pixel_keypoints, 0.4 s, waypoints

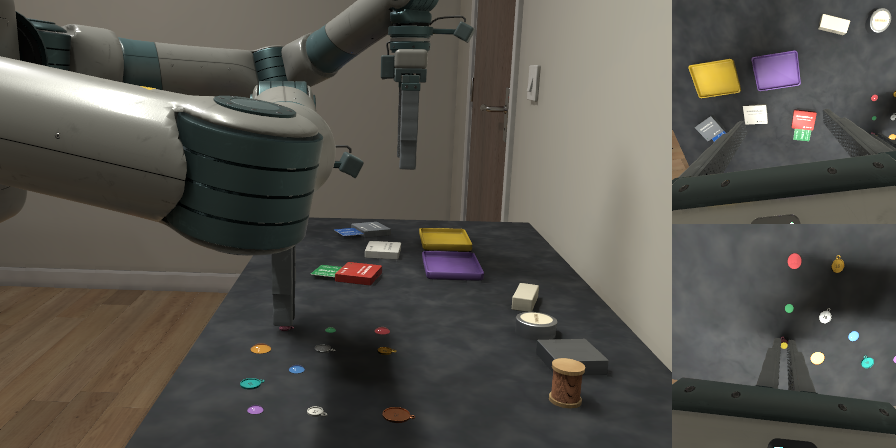R -67 115 859, -1 97 23, -6 23 -97, 11. L 114 -111 1079, -1 97 23, -6 23 -97, 128. Camera 1135, 1 -97 -23

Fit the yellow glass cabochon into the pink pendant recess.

R447507502449635500446647505 L571285500570406500567389500
